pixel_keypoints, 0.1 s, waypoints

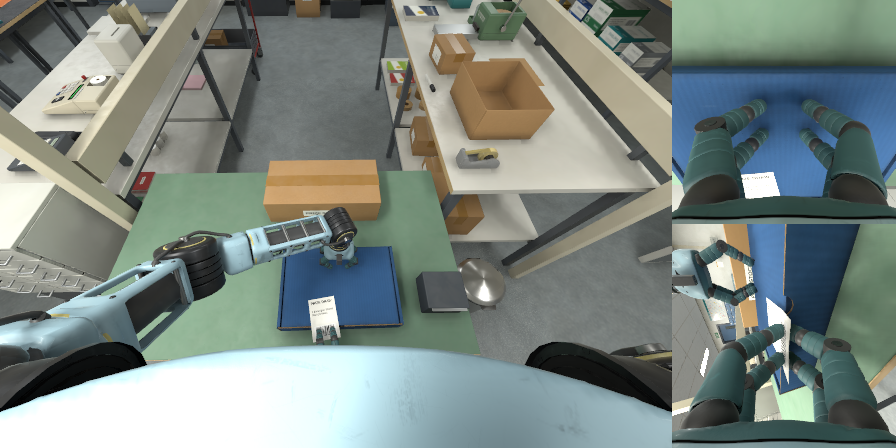R -26 300 672, -17 -63 76, 6 76 65, 0, tips 18 -6 130, 19 6 130, -19 6 131, -19 -5 131. L 8 113 766, 0 49 87, 100 -2 1, 36, tips 19 26 131, 19 -26 131, -19 -26 131, -19 26 131. Base. Head 0 60. Camera 803, 0 -50 -87

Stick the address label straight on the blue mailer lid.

R496735474489657478490662478t500509496i500487493m500483491r500516492 L501527498508551498494552499t500501500i500500500m500499500r500500500 B500500500 E499500
